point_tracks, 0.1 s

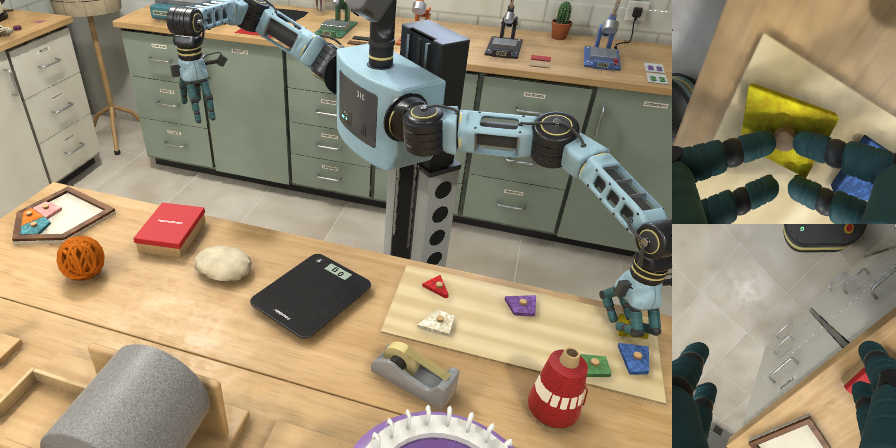R -361 -306 1516, 0 81 58, 45 52 -72, 112, tips 19 -66 131, 19 66 131, -19 66 131, -19 -66 131. L 573 207 1160, -5 82 57, 18 57 -80, 10, tips 18 13 109, 19 -13 108, -19 -11 109, -19 11 109. Base. Camera 851, 0 -81 -58
0: (190.3, 61.3, 1.447)
1: (190.1, 96.9, 1.564)
2: (204.3, 115.7, 1.469)
3: (0.019, -0.066, 0.131)
4: (0.019, 0.066, 0.131)
5: (-0.019, 0.066, 0.131)
6: (-0.019, -0.066, 0.131)
10: (642.5, 280.7, 1.091)
11: (625.6, 331.8, 1.148)
12: (617.0, 321.2, 1.172)
13: (0.018, 0.013, 0.109)
14: (0.019, -0.013, 0.108)
15: (-0.019, -0.011, 0.109)
16: (-0.019, 0.011, 0.109)
base: (0.000, 0.000, 0.000)

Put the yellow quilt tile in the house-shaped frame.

0: (190.5, 61.2, 1.446)
1: (190.1, 96.8, 1.564)
2: (204.4, 115.7, 1.469)
10: (642.5, 281.3, 1.093)
11: (625.8, 332.8, 1.148)
12: (616.4, 321.2, 1.174)
13: (0.018, 0.015, 0.109)
14: (0.019, -0.014, 0.109)
15: (-0.019, -0.006, 0.109)
16: (-0.019, 0.006, 0.109)
